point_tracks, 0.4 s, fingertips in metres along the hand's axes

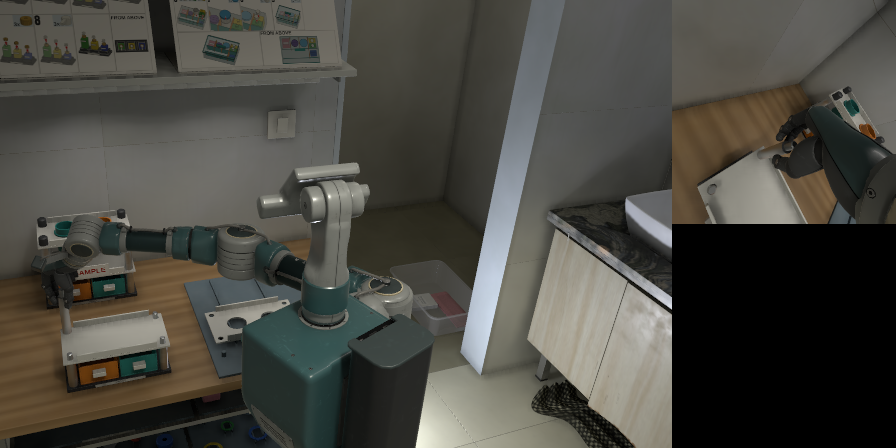R -616 172 1530, -5 88 47, -81 -31 50, 21, tips 14 29 125, 24 64 125, 6 66 125, -10 42 56, -22 42 51. Base. Camera 1092, 7 -88 -47
0: (53.4, 253.3, 1.474)
1: (66.9, 302.6, 1.520)
2: (55.8, 296.0, 1.541)
3 thumb: (0.014, 0.029, 0.125)
4 index: (0.024, 0.064, 0.125)
5 middle: (0.006, 0.066, 0.125)
6 ring: (-0.010, 0.042, 0.056)
7 little: (-0.022, 0.042, 0.051)
base: (0.000, 0.000, 0.000)

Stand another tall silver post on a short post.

0: (53.5, 252.1, 1.474)
1: (68.4, 302.3, 1.517)
2: (54.5, 294.1, 1.543)
3 thumb: (0.014, 0.023, 0.125)
4 index: (0.024, 0.069, 0.125)
5 middle: (0.007, 0.070, 0.125)
6 ring: (-0.010, 0.040, 0.062)
7 little: (-0.021, 0.040, 0.056)
